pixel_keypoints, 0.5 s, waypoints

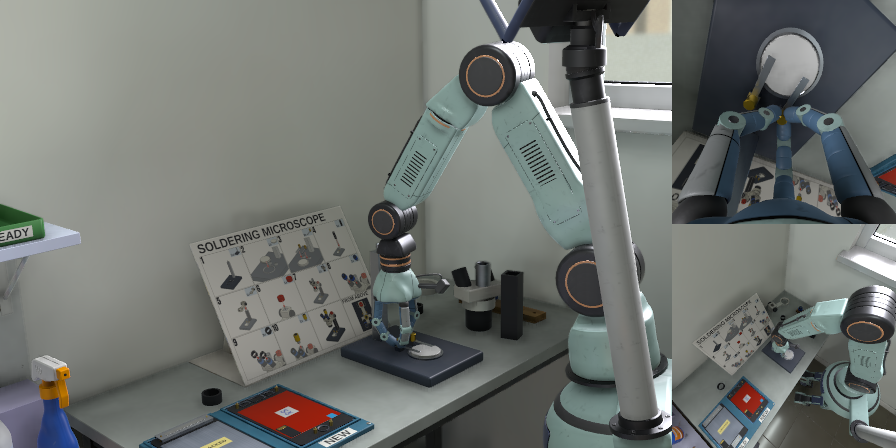R 126 230 1672, 7 96 26, -71 23 -67, 5, tips 0 -12 146, 7 4 145, -10 6 145. Base. Camera 673, -4 -97 -24

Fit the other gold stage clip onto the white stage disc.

R559586500565669499559673501t500501500i499500500m501500500 B500500500
